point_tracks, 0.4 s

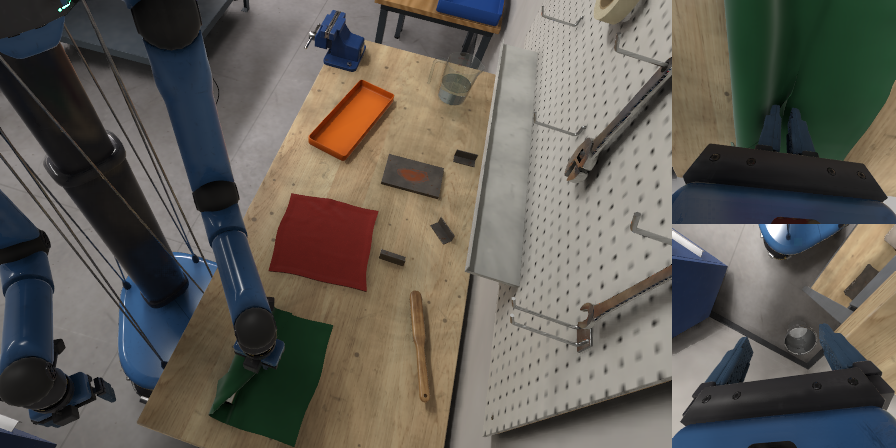R -517 375 879, -8 54 84, 88 -35 31, 94. L -169 312 980, -9 54 84, 94 32 -11, 14. Base. Camera 1930, 8 -53 -84
0: (55.5, 393.7, 0.779)
1: (52.6, 419.6, 0.861)
2: (111.8, 392.5, 0.897)
10: (258.0, 343.8, 0.880)
11: (268.3, 362.1, 0.979)
12: (254.4, 356.8, 0.982)
base: (0.000, 0.000, 0.000)

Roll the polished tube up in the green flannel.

0: (55.7, 393.7, 0.779)
1: (52.7, 419.6, 0.861)
2: (111.9, 392.5, 0.897)
10: (251.3, 334.2, 0.844)
11: (272.1, 354.4, 0.944)
12: (238.9, 348.7, 0.944)
